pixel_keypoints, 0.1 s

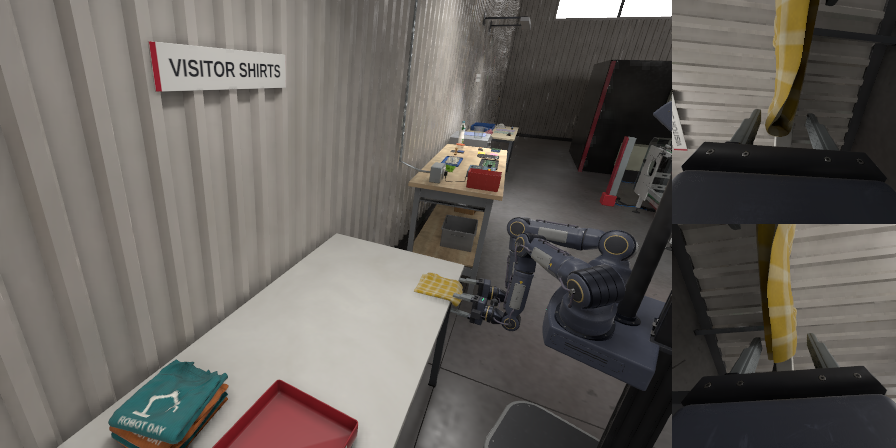R 578 293 1674, -92 -15 35, 1 -93 -37, 65. L 512 341 1556, -84 -21 50, -1 93 37, 65. Base. Camera 889, 4 -92 -39

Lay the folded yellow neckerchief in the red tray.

R650600500 L646629499 B500500500
